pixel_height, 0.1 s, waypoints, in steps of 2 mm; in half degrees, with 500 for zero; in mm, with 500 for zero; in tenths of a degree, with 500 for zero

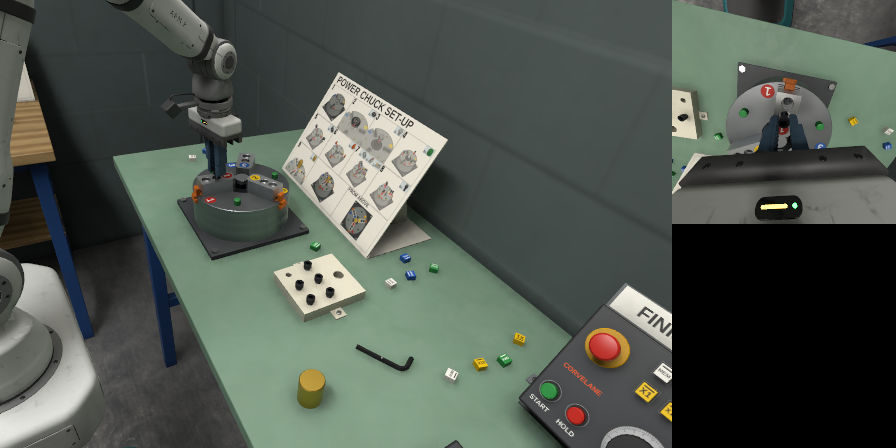R -193 469 823, 1 100 0, -75 0 66, 15. Base. Camera 1474, 7 58 81, 99 -12 0

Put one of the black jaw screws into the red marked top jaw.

R216168501501500501485 B500500500
